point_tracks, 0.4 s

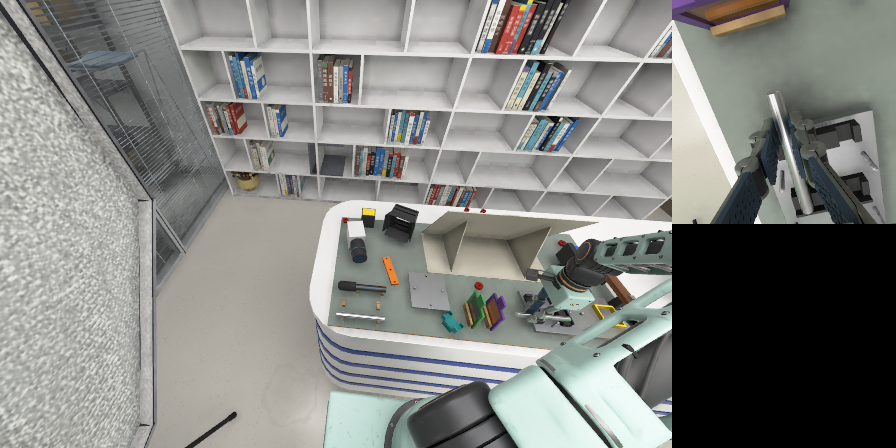R 587 268 761, 1 70 72, 11 -71 69, 13. Base. Camera 787, 0 -70 -72
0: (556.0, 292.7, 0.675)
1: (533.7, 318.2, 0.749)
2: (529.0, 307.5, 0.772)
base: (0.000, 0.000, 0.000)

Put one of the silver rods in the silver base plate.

0: (555.2, 293.3, 0.677)
1: (532.2, 316.5, 0.756)
2: (529.4, 310.1, 0.770)
